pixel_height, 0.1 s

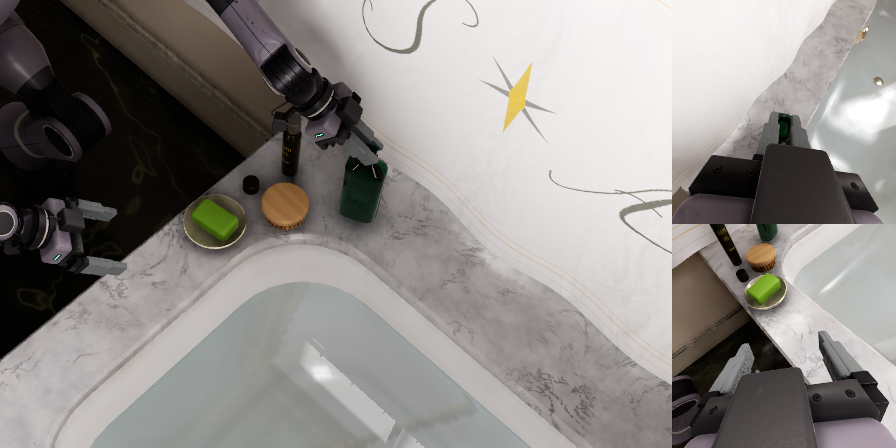R -253 1390 744, 75 63 21, 27 1 -96, 94. L 169 1276 870, 70 68 -21, -31 2 -95, 17. Camera 1475, 8 87 49, 100 -9 0

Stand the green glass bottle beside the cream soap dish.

R110240085500500500500 L371140231499500500483
